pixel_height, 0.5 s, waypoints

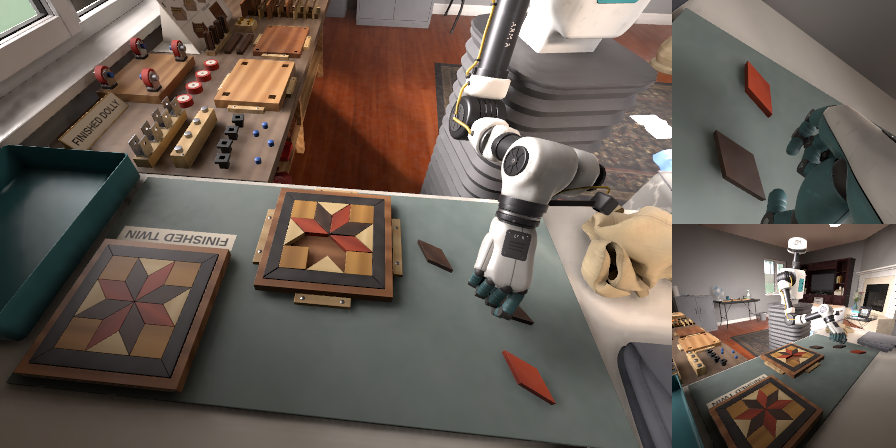R 274 491 252, 0 100 0, -31 0 -95, 22, tips 17 21 107, 17 73 108, 6 44 74, -10 41 66, -22 39 60. Base. Camera 538, 1 77 64, 100 -1 0

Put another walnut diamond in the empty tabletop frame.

R509302031500502500499t500500500i500500500m500500500l500500500
